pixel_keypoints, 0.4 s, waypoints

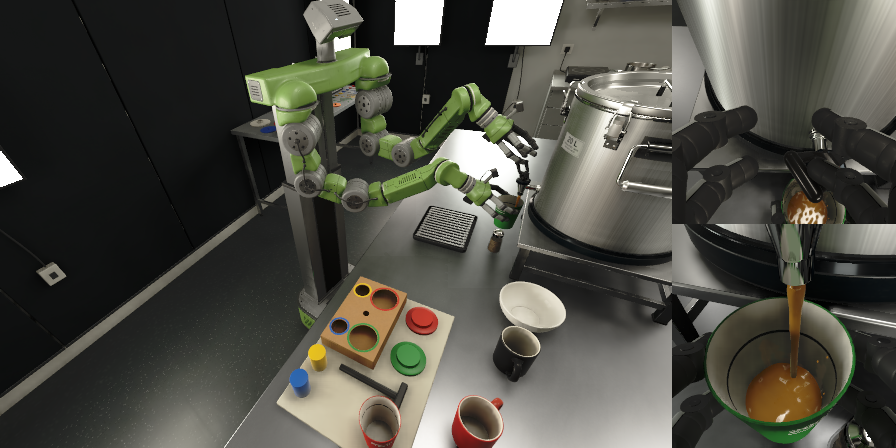R 572 -54 1012, 88 46 10, -23 60 -76, 69, tips 18 -45 147, 18 40 147, -18 38 146, -18 -41 147. L 587 -216 929, 75 67 -2, -51 55 -66, 33, tips 18 25 146, 18 -25 147, -18 -25 147, -18 24 146. Base. Camera 751, -8 -79 -60

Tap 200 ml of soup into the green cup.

R639449500666464495672484506t500506500i500485498m500487498r500516498 L660355501688400498690387504t500500500i500500499m500500499r500496499 B500500500
